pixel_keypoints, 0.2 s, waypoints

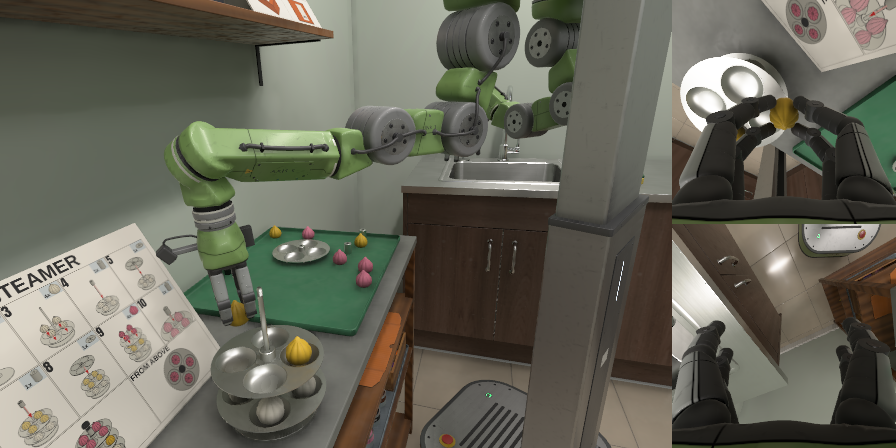R 451 -247 1452, 5 94 33, -73 27 -63, 126, tips 18 -74 147, 18 74 147, -18 74 147, -18 -74 147. L -162 138 663, 11 93 36, -39 -29 87, 18, tips 18 17 146, 18 -16 146, -18 -17 145, -18 17 146. Base. Camera 490, -5 -94 -33

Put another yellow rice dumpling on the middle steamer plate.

R627344501 L379538440394636441394654442t500500500i500502499m500503499r500497499 B500500500
